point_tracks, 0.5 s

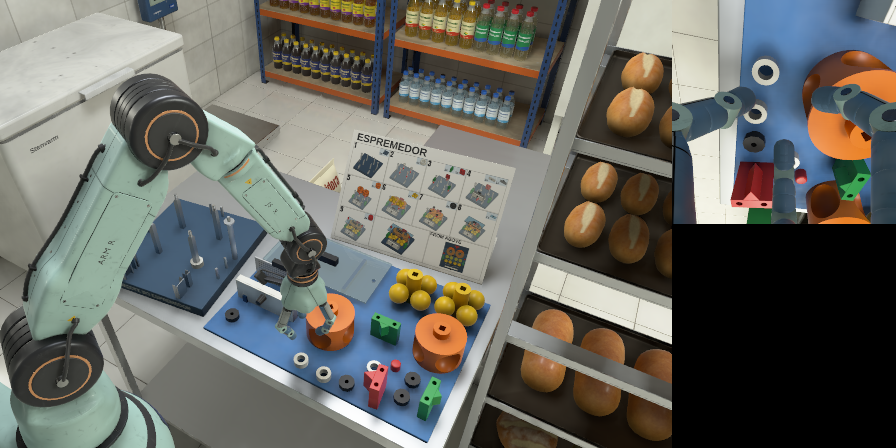R -65 211 1136, -1 75 66, 75 -43 50, 48, tips 0 -32 146, 28 16 146, -27 16 146. Base. Camera 1022, 1 -75 -66
0: (302.2, 285.6, 1.057)
1: (291.1, 333.0, 1.119)
2: (316.4, 315.9, 1.153)
3: (0.000, -0.032, 0.146)
4: (0.028, 0.016, 0.146)
5: (-0.027, 0.016, 0.146)
base: (0.000, 0.000, 0.000)

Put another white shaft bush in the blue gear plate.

0: (296.6, 308.8, 1.076)
1: (288.3, 356.0, 1.135)
2: (309.6, 335.4, 1.175)
4: (0.027, 0.016, 0.146)
